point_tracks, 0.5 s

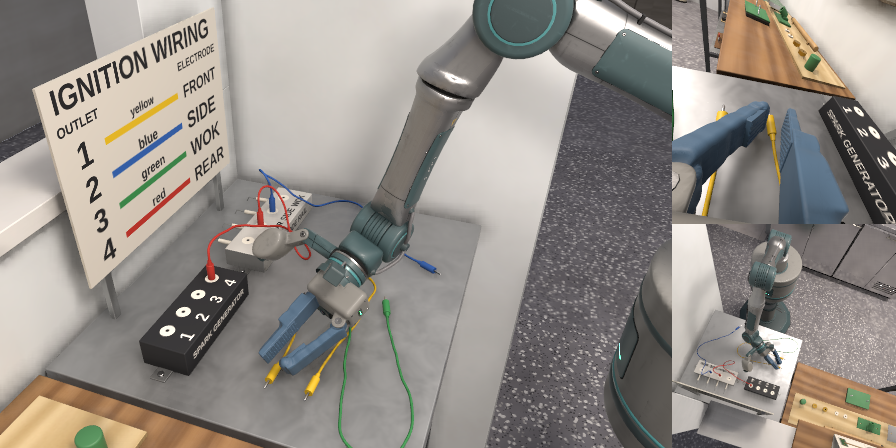R -90 184 821, -65 70 -30, -74 -49 45, 20. Camera 1499, 1 -83 -55
0: (326.4, 290.9, 0.857)
1: (280.6, 362.1, 0.812)
2: (260.9, 345.2, 0.830)

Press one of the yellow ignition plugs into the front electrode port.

0: (323.7, 301.1, 0.859)
1: (277.5, 372.4, 0.814)
2: (258.0, 355.3, 0.832)
